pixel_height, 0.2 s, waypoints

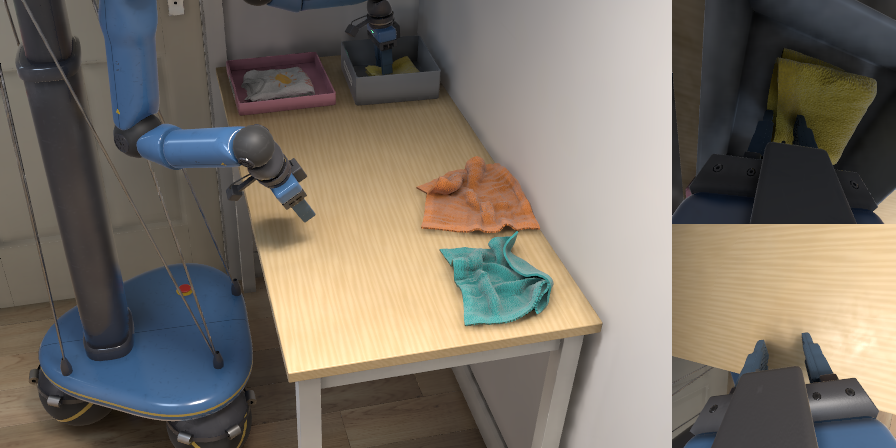R -75 1013 1429, 34 85 39, 47 21 -86, 50. L 126 1059 2133, 10 99 2, 31 -1 -95, 31. Base. Camera 1093, 0 60 80, 100 0 0

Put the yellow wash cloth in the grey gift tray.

R299204080 L384066033500500500497 B500500500
